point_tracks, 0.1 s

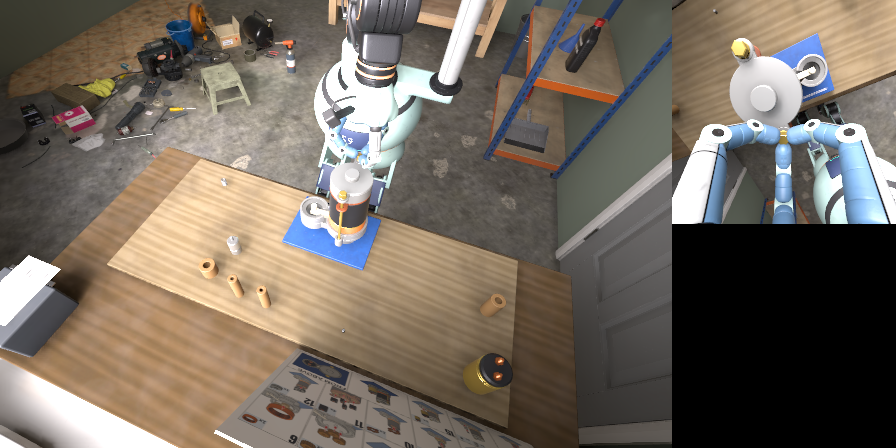R 45 -122 608, -8 66 75, -27 -73 62, 10, tips 0 -13 132, 11 6 132, -11 6 132. Base. Camera 1438, 4 -57 -82
0: (369.8, 96.1, 0.518)
1: (361.9, 162.2, 0.599)
2: (356.8, 152.6, 0.617)
3: (0.000, -0.013, 0.132)
4: (0.011, 0.006, 0.132)
5: (-0.011, 0.006, 0.132)
base: (0.000, 0.000, 0.000)

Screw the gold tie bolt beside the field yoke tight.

0: (369.6, 96.6, 0.519)
1: (362.2, 163.7, 0.597)
2: (356.1, 152.0, 0.619)
3: (0.000, -0.017, 0.132)
4: (0.014, 0.007, 0.132)
5: (-0.014, 0.007, 0.132)
